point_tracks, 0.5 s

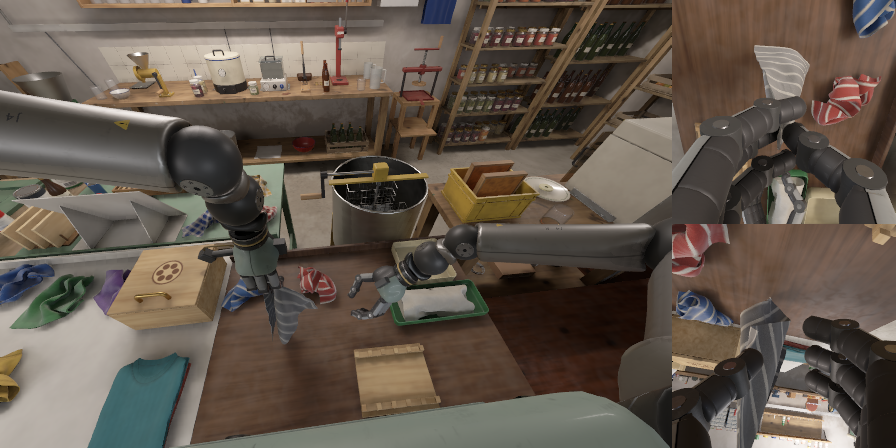R 58 215 613, -69 58 42, 38 79 -48, 30, tips 0 -25 145, 23 22 147, 0 23 146, -23 23 147. L -146 124 490, -1 69 73, -11 -72 68, 0, tips 0 8 145, 23 5 144, 0 -10 149, -23 4 144. Base. Camera 777, 0 -69 -73
0: (391.1, 280.5, 0.563)
1: (352.3, 292.7, 0.625)
2: (360.1, 310.3, 0.601)
3: (0.000, -0.025, 0.145)
4: (0.023, 0.022, 0.147)
5: (0.000, 0.023, 0.146)
6: (-0.023, 0.023, 0.147)
10: (254.6, 246.1, 0.403)
11: (268.9, 275.5, 0.497)
12: (268.0, 283.8, 0.483)
13: (0.000, 0.008, 0.145)
14: (0.023, 0.005, 0.144)
15: (0.000, -0.010, 0.149)
16: (-0.023, 0.004, 0.144)
base: (0.000, 0.000, 0.000)

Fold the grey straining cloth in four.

0: (393.2, 290.0, 0.592)
1: (354.1, 297.5, 0.653)
2: (358.1, 315.0, 0.622)
4: (0.023, 0.023, 0.147)
10: (261.3, 243.5, 0.402)
11: (274.4, 273.4, 0.496)
12: (273.7, 281.6, 0.483)
13: (0.000, -0.004, 0.140)
14: (0.023, 0.006, 0.144)
15: (0.000, 0.003, 0.144)
